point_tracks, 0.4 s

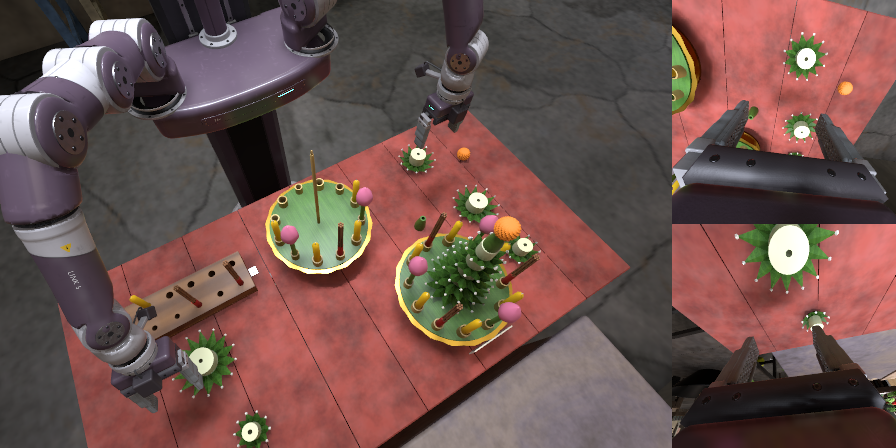R -303 315 655, 20 76 62, 89 -40 20, 76. L 249 -223 858, 0 46 89, 86 -45 23, 94. Base. Camera 1662, 0 -47 -89
0: (139.2, 357.6, 0.581)
1: (148.7, 403.3, 0.646)
2: (199.1, 377.9, 0.665)
10: (449.9, 94.1, 0.752)
11: (454.0, 123.8, 0.871)
12: (417.1, 141.7, 0.845)
base: (0.000, 0.000, 0.000)

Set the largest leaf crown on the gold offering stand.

0: (137.3, 341.1, 0.611)
1: (148.4, 392.6, 0.665)
2: (196.6, 366.1, 0.686)
10: (449.8, 94.1, 0.752)
11: (453.9, 123.8, 0.871)
12: (417.0, 141.7, 0.845)
